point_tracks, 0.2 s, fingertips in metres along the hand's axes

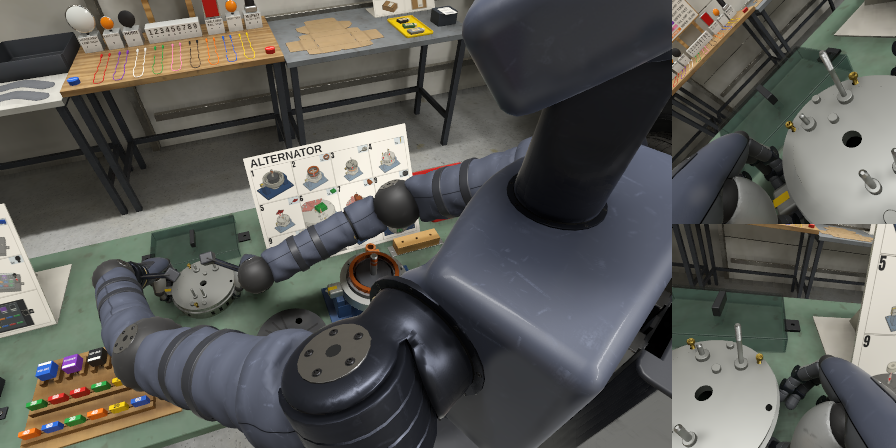R -241 153 962, -41 65 63, 9 -66 74, 36, tips 14 21 124, 23 72 125, 6 73 125, -10 40 66, -21 39 60. L -414 165 965, 4 70 72, 5 71 -70, 26, tips 15 -23 125, 23 -64 126, 6 -65 126, -10 -40 66, -22 -39 59. Base. Camera 804, -4 -70 -71
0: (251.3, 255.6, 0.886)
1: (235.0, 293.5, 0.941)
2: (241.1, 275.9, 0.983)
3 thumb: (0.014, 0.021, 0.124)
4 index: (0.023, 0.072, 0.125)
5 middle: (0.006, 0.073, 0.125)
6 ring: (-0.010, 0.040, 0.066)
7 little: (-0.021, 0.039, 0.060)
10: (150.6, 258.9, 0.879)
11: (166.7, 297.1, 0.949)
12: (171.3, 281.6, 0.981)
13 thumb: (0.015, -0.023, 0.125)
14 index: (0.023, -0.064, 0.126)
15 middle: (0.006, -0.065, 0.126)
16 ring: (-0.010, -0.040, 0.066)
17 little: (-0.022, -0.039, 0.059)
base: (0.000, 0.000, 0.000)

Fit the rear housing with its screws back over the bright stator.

0: (249.3, 255.7, 0.886)
1: (232.9, 293.7, 0.942)
2: (239.2, 276.0, 0.983)
3 thumb: (0.015, 0.021, 0.124)
4 index: (0.024, 0.072, 0.125)
7 little: (-0.021, 0.039, 0.059)
10: (151.3, 259.1, 0.879)
11: (168.4, 293.9, 0.955)
12: (171.2, 284.8, 0.974)
13 thumb: (0.020, -0.066, 0.106)
14 index: (0.021, -0.047, 0.119)
15 middle: (0.005, -0.047, 0.117)
16 ring: (-0.010, -0.040, 0.063)
17 little: (-0.021, -0.040, 0.057)
